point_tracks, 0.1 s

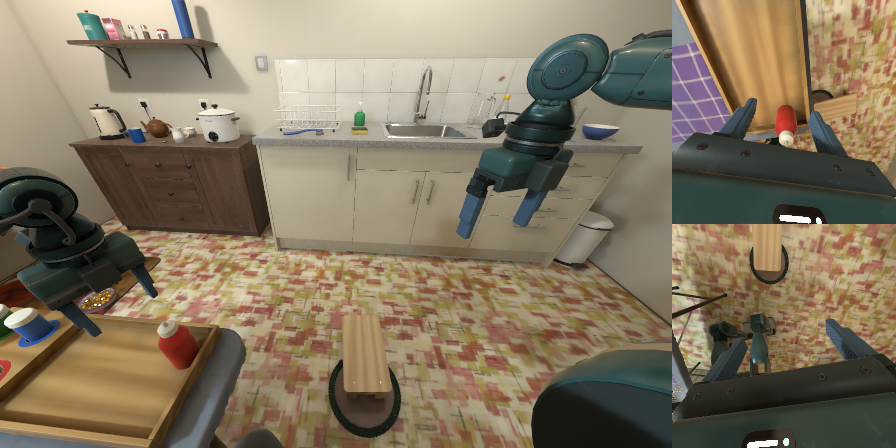R 262 -1 371, 0 84 55, 96 -16 24, 110. L -360 142 380, -1 84 55, 48 -48 73, 73. Base. Camera 472, 0 -84 -55
0: (527.9, 148.7, 0.305)
1: (461.3, 229.0, 0.355)
2: (523.4, 216.6, 0.386)
10: (78.7, 252.8, 0.314)
11: (152.2, 287.9, 0.414)
12: (86.9, 329.5, 0.346)
base: (0.000, 0.000, 0.000)

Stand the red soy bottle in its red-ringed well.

0: (528.0, 148.7, 0.305)
1: (461.3, 228.9, 0.355)
2: (523.3, 216.6, 0.386)
10: (110.1, 255.0, 0.311)
11: (176.2, 289.6, 0.412)
12: (115.9, 332.5, 0.342)
